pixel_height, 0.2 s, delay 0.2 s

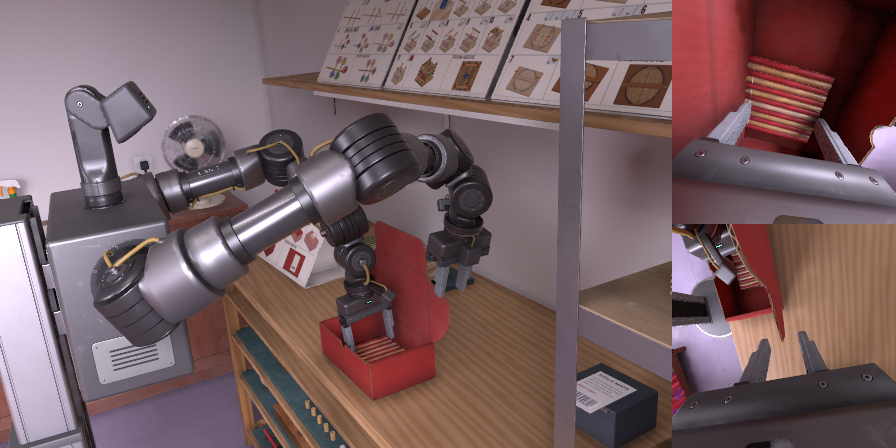R 174 496 1109, -15 96 24, 89 3 46, 40. L 17 676 1257, 10 99 5, -89 11 -45, 88. Base. Camera 720, -3 30 95, 100 9 0

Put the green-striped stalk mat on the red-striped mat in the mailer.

R449285224 L362308118501498499474 B500500500
